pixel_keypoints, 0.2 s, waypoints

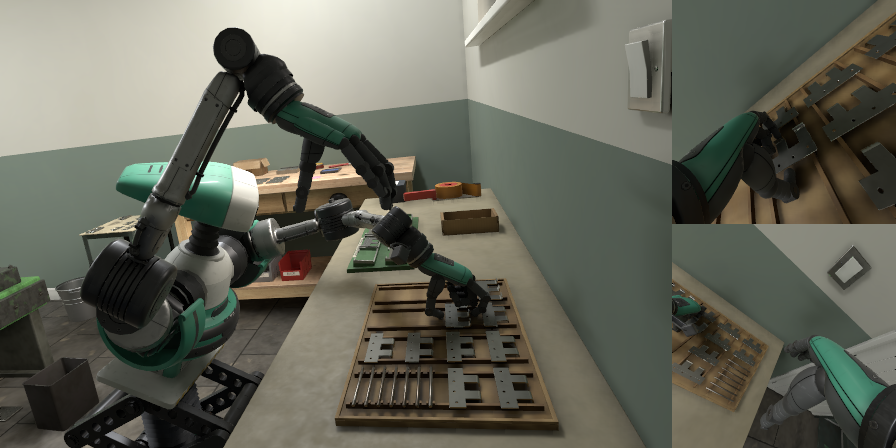R 9 -30 637, 12 96 25, 97 -6 -22, 96, tips 15 -12 123, 21 106 124, 4 106 125, -13 107 122, -28 104 102. L 239 184 952, 17 96 23, -97 11 23, 33, tips 16 -14 109, 16 -80 110, 6 -43 74, -10 -40 66, -22 -39 59. Base. Camera 1304, -13 -96 -25

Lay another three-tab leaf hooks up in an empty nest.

R495325500 L613553500608640499632637501t501495498i501505498m500500500r500500500l500500500
